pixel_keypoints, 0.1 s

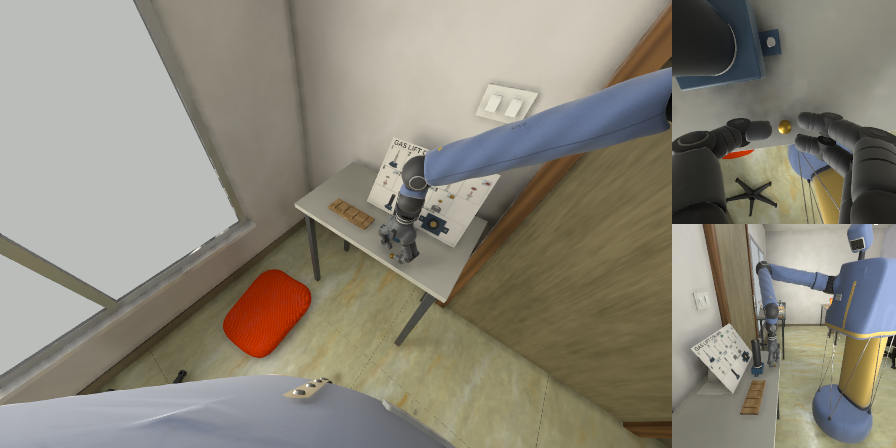R 220 106 849, 1 67 74, 61 58 -54, 28, tips 0 -26 158, 15 24 160, -15 24 160. Base. Camera 723, 0 -67 -74

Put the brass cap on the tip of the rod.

R563511506551534509562549502t500499500i500500500m500500500 B500500500
